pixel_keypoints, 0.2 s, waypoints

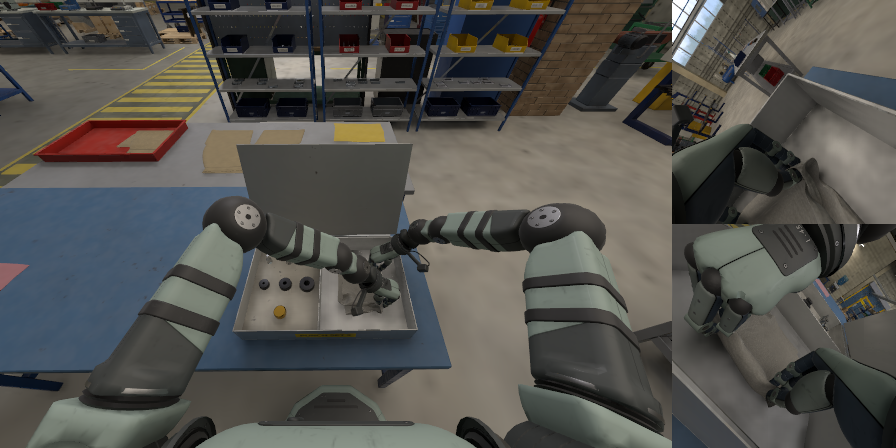R 138 147 737, 0 66 76, -100 1 0, 0, tips 14 32 105, 20 44 106, 4 41 105, -8 36 47. L 142 232 663, -1 66 75, -100 0 -1, 0, tips 11 -28 105, 20 -40 105, 4 -41 106, -8 -36 47. Base. Head 0 49. Camera 684, 0 -66 -75

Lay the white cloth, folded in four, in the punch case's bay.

R546533501544565501538565501t500514495i498493497m500495497r500499500 L554588500541615500551615500t503487496i498505498m501506497r500500500 B500500500
